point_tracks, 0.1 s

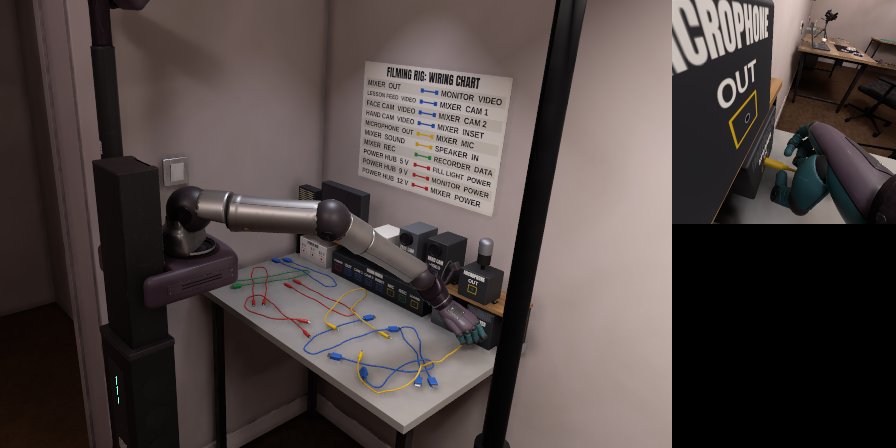R 383 322 1582, 32 74 59, 62 30 -73, 12, tips 17 28 107, 18 66 108, 6 44 74, -10 40 66, -22 39 59. Base. Camera 858, 5 -94 -34
0: (462.1, 309.2, 1.512)
1: (465.8, 334.3, 1.594)
2: (474.7, 339.3, 1.571)
3: (0.017, 0.028, 0.107)
4: (0.018, 0.066, 0.108)
5: (0.006, 0.044, 0.074)
6: (-0.010, 0.040, 0.066)
7: (-0.022, 0.039, 0.059)
base: (0.000, 0.000, 0.000)

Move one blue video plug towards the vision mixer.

0: (449.7, 304.8, 1.490)
1: (454.2, 330.6, 1.572)
2: (462.9, 335.7, 1.549)
6: (-0.010, 0.040, 0.065)
7: (-0.021, 0.039, 0.059)
